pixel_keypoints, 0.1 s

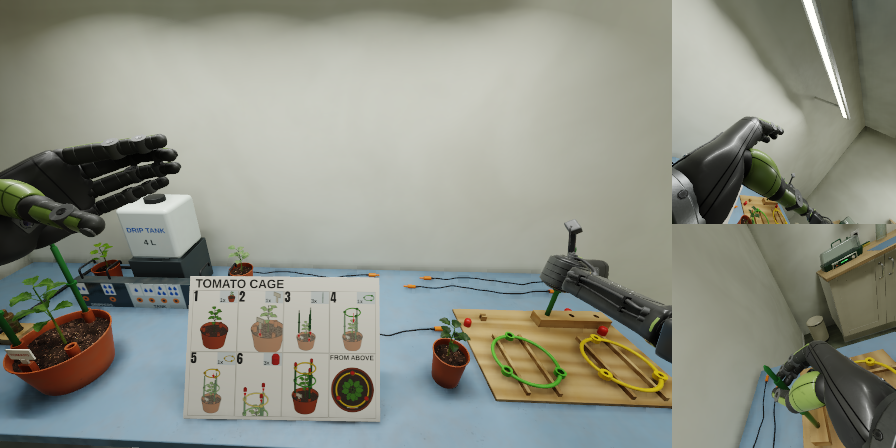R 624 106 729, 26 2 97, 96 13 -26, 10, tips 16 34 125, 21 59 126, 4 59 126, -10 40 67, -21 39 60. L -189 -41 249, 100 -6 -5, 1 70 -71, 96, tips 15 12 123, 21 -106 124, 4 -106 125, -13 -107 122, -28 -104 102. Base. Head -18 25. Camera 1449, 0 -91 -43

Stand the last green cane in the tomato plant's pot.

R761567500726556498735559501t500502499i500500500m501495498r500500500l500500500 L171444500 B500500500
